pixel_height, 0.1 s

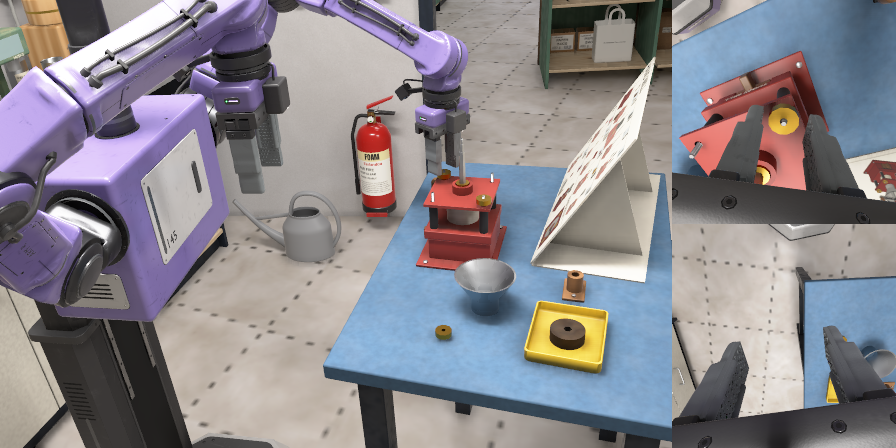R -132 342 750, 0 100 0, 22 0 98, 66. L 146 555 1157, 0 100 1, 80 0 60, 36. Base. Camera 710, -6 50 87, 99 11 0

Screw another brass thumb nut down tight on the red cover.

R261168368500500500500 L445150178500492500500 B500500500
